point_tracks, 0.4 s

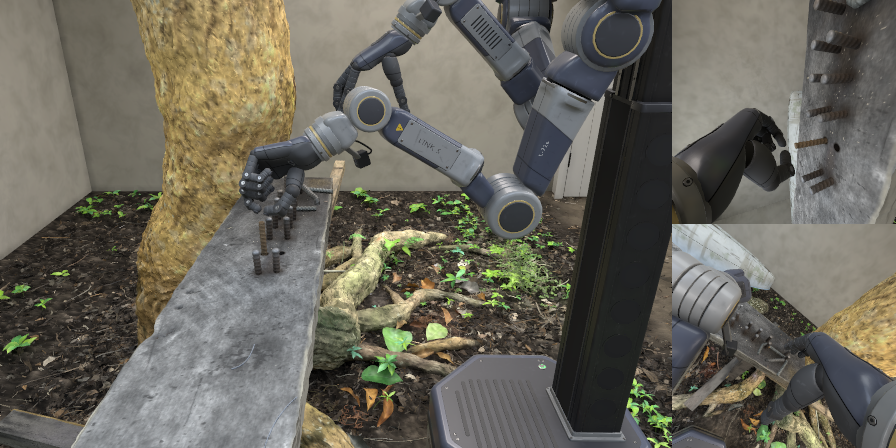R 67 -209 977, 2 92 40, -100 0 4, 96, tips 15 -12 123, 21 106 124, 4 106 125, -13 107 122, -28 104 102. L -122 -14 841, -37 89 -26, 86 23 -45, 0, tips 18 -35 106, 19 -57 108, 7 -44 74, -10 -40 66, -22 -39 59. Camera 1234, -1 -92 -40
0: (372.4, 38.8, 0.929)
1: (403.6, 107.9, 0.975)
2: (339.8, 108.4, 0.980)
3: (0.015, -0.012, 0.123)
4: (0.021, 0.106, 0.124)
5: (0.004, 0.106, 0.125)
6: (-0.013, 0.107, 0.122)
7: (-0.028, 0.104, 0.102)
10: (287.4, 148.5, 0.872)
11: (262.3, 215.4, 0.836)
12: (252.0, 212.6, 0.845)
13: (0.018, -0.035, 0.106)
14: (0.019, -0.057, 0.108)
15: (0.007, -0.044, 0.074)
16: (-0.010, -0.040, 0.066)
17: (-0.022, -0.039, 0.059)

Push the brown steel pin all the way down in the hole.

0: (372.4, 38.7, 0.929)
1: (403.6, 107.9, 0.975)
2: (339.8, 108.4, 0.980)
10: (287.4, 153.8, 0.874)
11: (262.3, 220.9, 0.838)
12: (252.1, 218.0, 0.847)
13: (0.018, -0.038, 0.106)
14: (0.020, -0.052, 0.108)
15: (0.006, -0.044, 0.074)
17: (-0.021, -0.039, 0.059)
